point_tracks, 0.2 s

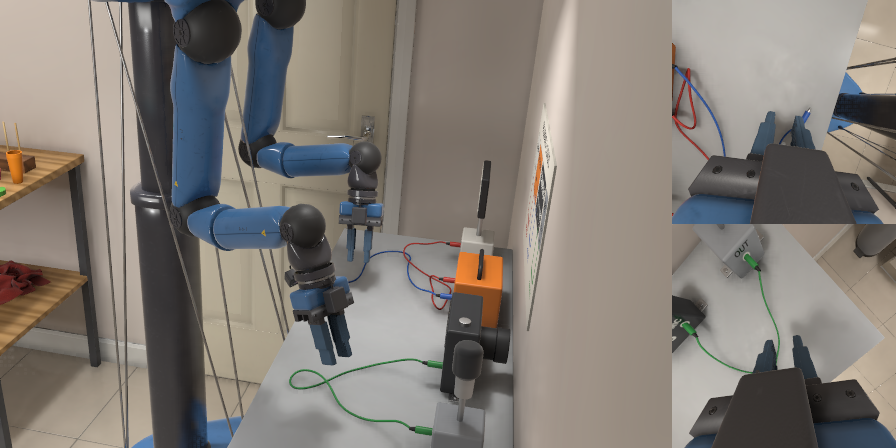R 0 219 1219, 24 96 12, -72 26 -65, 26. L 52 74 1643, -6 99 9, -99 -7 15, 26. Base. Camera 812, 4 -92 -40
0: (317.3, 284.8, 1.205)
1: (344.5, 347.4, 1.234)
2: (325.0, 357.7, 1.204)
10: (361.0, 202.9, 1.632)
11: (347.8, 254.6, 1.647)
12: (367.8, 256.2, 1.640)
base: (0.000, 0.000, 0.000)

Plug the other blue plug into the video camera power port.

0: (317.3, 284.8, 1.205)
1: (344.4, 347.4, 1.234)
2: (324.9, 357.7, 1.204)
10: (354.6, 204.0, 1.649)
11: (336.6, 253.6, 1.666)
12: (355.2, 257.5, 1.650)
